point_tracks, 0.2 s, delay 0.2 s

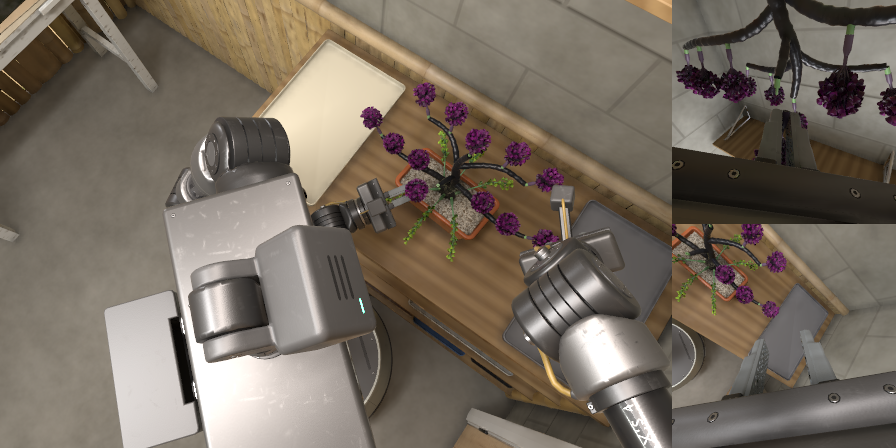R 336 31 697, 41 -15 90, 84 -32 -44, 36. L 176 -78 1035, 91 -39 -15, -40 -91 -8, 7. Base. Camera 1983, -4 -28 -96
0: (568.9, 263.1, 0.589)
1: (546.8, 250.2, 0.709)
2: (587.4, 238.5, 0.685)
10: (365.6, 208.9, 1.052)
11: (414.5, 181.3, 1.034)
12: (419.3, 192.6, 1.036)
base: (0.000, 0.000, 0.000)

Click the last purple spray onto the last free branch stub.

0: (569.0, 263.1, 0.589)
1: (546.8, 250.2, 0.709)
2: (587.4, 238.5, 0.685)
10: (382.4, 215.6, 1.028)
11: (427.4, 180.5, 1.019)
12: (432.8, 188.5, 1.017)
